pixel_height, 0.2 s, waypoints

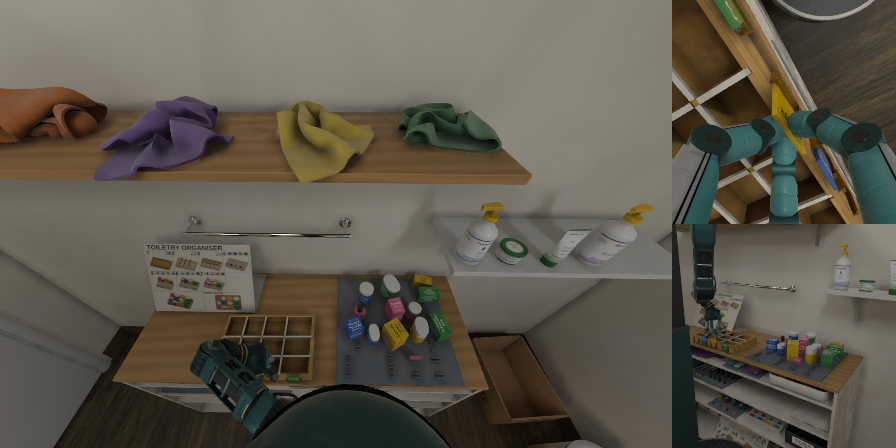R -240 863 201, 6 100 -5, -87 3 -50, 0, tips 0 -6 152, 10 6 152, -6 3 151. Base. Head 8 44. Camera 943, 0 69 72, 100 0 0

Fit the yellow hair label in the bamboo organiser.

R261372075500500504519t500520487i474485480m524487481
